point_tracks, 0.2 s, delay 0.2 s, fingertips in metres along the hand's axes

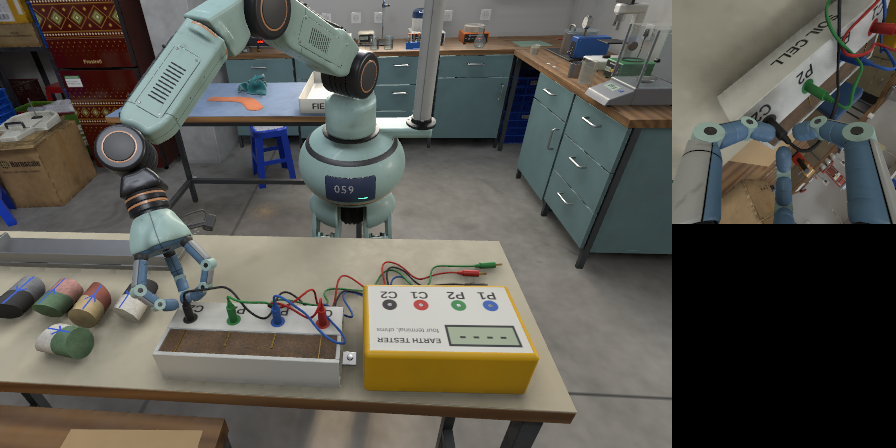R -229 123 593, 38 93 -3, 29 -15 -95, 22, tips 0 -19 132, 17 9 133, -17 9 133. Base. Camera 516, -3 -83 -56
0: (157.6, 230.8, 0.597)
1: (187.0, 302.6, 0.613)
2: (184.8, 303.9, 0.573)
3 thumb: (0.000, -0.019, 0.132)
4 index: (0.017, 0.009, 0.133)
5 middle: (-0.017, 0.009, 0.133)
base: (0.000, 0.000, 0.000)

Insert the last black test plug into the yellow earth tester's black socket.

0: (154.8, 217.6, 0.599)
1: (184.2, 289.6, 0.615)
2: (181.7, 289.9, 0.574)
4 index: (0.017, 0.010, 0.133)
